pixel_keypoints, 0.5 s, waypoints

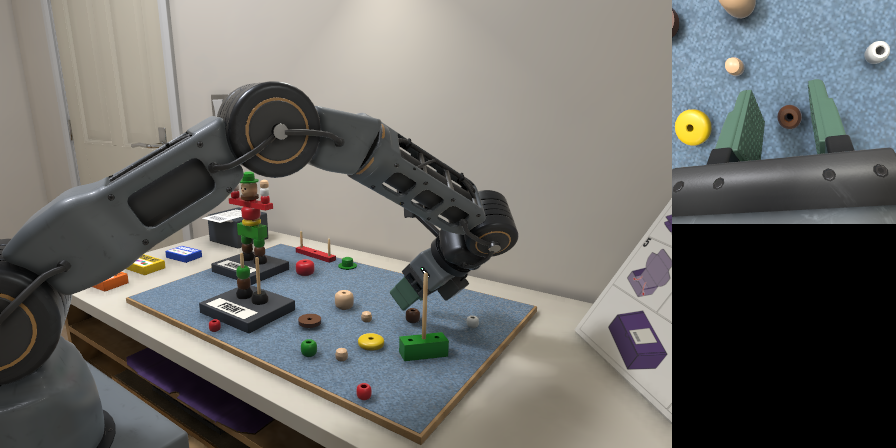R 123 113 789, -47 60 65, 69 -21 70, 40. Base. Camera 382, -2 -96 -26

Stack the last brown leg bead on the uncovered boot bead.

R617564511565628519579616500 B500500500
